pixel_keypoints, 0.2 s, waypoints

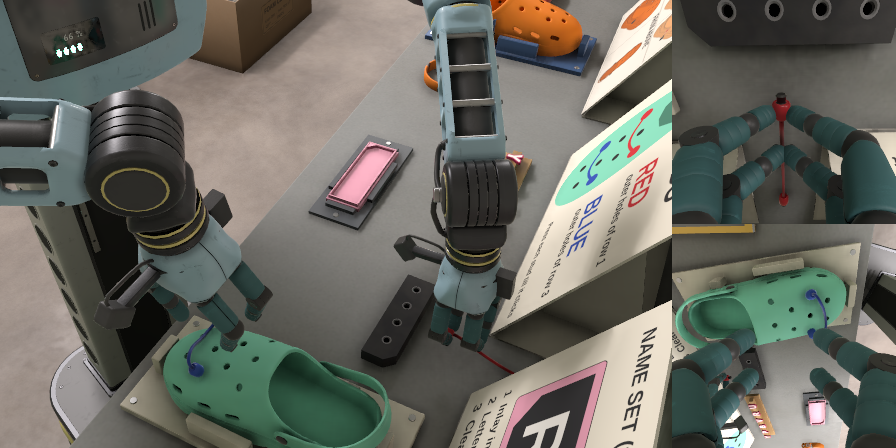R -115 82 657, 11 59 80, -82 -39 41, 44, tips 19 -30 131, 19 30 131, -19 30 131, -19 -30 131. L 157 133 836, 6 74 66, 50 -60 63, 6, tips 19 9 130, 19 -13 130, -19 -5 130, -19 5 130. Base. Camera 718, 0 -72 -69

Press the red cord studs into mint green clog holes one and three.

R342517500407649499354602502t500500500i500500500m500501501r500500500 L645461408641577414633593418t500479488i500533479m500530478r500470478 B500500500
